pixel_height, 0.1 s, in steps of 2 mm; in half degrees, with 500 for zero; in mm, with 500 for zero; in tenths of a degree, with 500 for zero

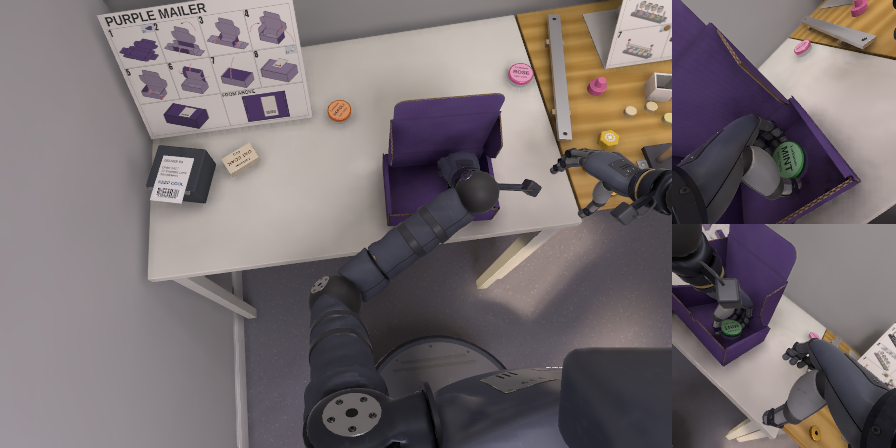R 393 819 355, -20 98 3, -37 -10 92, 83, tips 15 -3 124, 21 96 125, 3 95 125, -13 97 122, -28 97 106. L 201 902 412, 0 100 0, -3 0 -100, 53, tips 14 -9 124, 21 -78 126, 4 -76 125, -13 -70 122, -27 -72 109. Base. Camera 1772, -8 94 34, 100 8 0

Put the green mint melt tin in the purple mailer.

R570189476500500500499t500501500i500500500m500499500r500500500l500500500 L458189424500500500486t500499500i500501500m500501500l500500500 B500500500
